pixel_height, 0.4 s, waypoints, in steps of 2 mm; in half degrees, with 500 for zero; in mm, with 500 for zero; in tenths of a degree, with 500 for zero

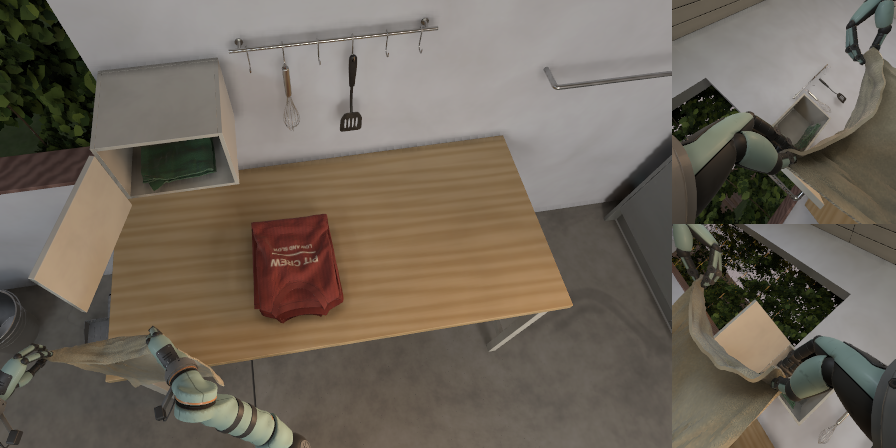R -393 1041 256, -38 78 50, -48 -62 62, 0, tips 13 35 103, 19 46 105, 7 45 105. L -637 1044 217, 22 77 59, -26 63 -73, 0, tips 14 -37 103, 19 -45 105, 3 -45 105. Base. Camera 2335, 0 89 46, 100 0 0

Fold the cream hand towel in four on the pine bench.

R160328669499493500500t505531481i496476487m497489494 L040346669497493501500t503475486i497520489m500509495 B500500500
